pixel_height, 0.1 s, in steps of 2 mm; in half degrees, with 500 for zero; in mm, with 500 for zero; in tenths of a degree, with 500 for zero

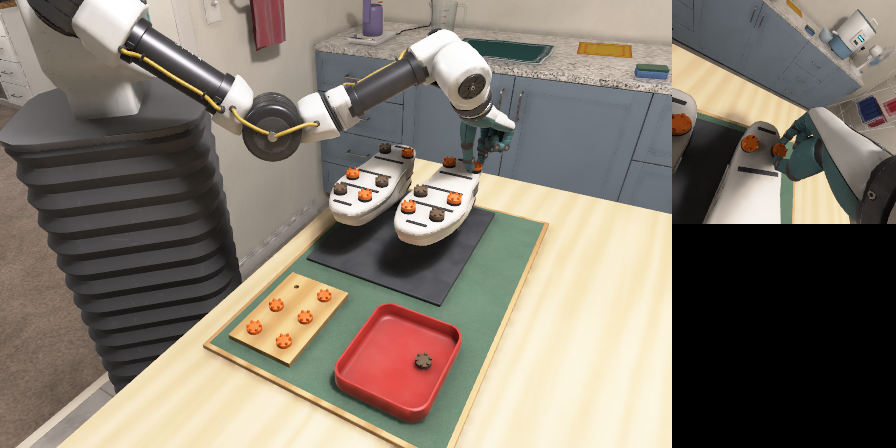R 250 429 832, -1 100 0, 73 1 69, 9, tips 14 30 124, 15 64 125, 6 43 71, -10 40 62, -21 39 56. Base. Camera 1445, -2 56 83, 100 4 0

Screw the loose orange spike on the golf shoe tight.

R475161508500557500491t502512496i502486495m500500497r500500497l500500498
